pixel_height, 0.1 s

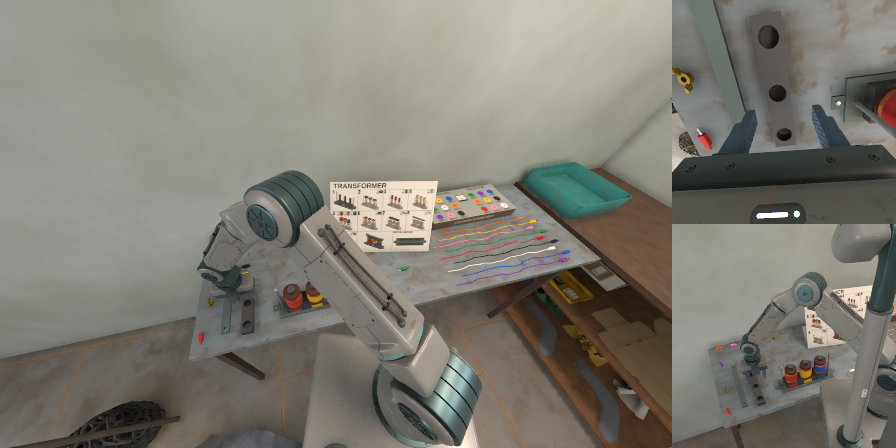R -307 726 308, 0 100 2, 98 -1 18, 64. Base. Head 6 49. Camera 811, 0 75 66, 100 0 0

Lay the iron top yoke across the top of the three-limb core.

R241296078498496500500 E501500
